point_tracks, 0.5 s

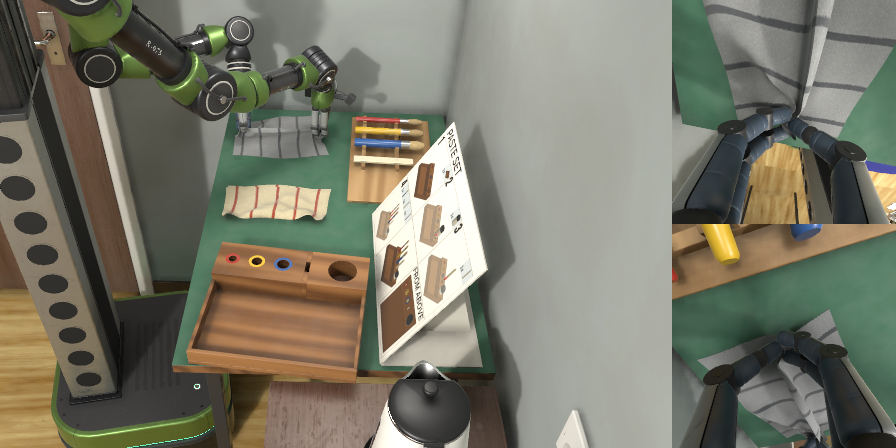R -36 -243 1731, -3 75 66, -22 64 -73, 0, tips 0 -11 142, 12 1 145, -12 5 144. L -242 -259 1731, -3 73 68, 13 68 -72, 0, tips 0 13 143, 12 -1 143, -12 0 145. Base. Camera 1017, 3 -74 -67
0: (322.2, 90.2, 1.652)
1: (322.1, 128.3, 1.739)
2: (320.3, 132.5, 1.724)
3: (0.000, -0.011, 0.142)
4: (0.012, 0.001, 0.145)
5: (-0.012, 0.005, 0.144)
10: (239.7, 84.7, 1.649)
11: (242.9, 126.7, 1.724)
12: (242.6, 122.3, 1.738)
13: (0.000, 0.013, 0.143)
14: (0.012, -0.001, 0.143)
15: (-0.012, 0.000, 0.145)
base: (0.000, 0.000, 0.000)

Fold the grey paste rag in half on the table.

0: (322.8, 96.4, 1.661)
1: (322.5, 133.2, 1.751)
2: (320.2, 138.8, 1.731)
3: (0.000, -0.019, 0.144)
4: (0.012, 0.016, 0.146)
5: (-0.012, 0.018, 0.146)
10: (239.6, 84.7, 1.649)
11: (242.8, 126.7, 1.724)
12: (242.6, 122.4, 1.738)
13: (0.000, -0.004, 0.135)
14: (0.012, 0.009, 0.138)
15: (-0.012, 0.015, 0.138)
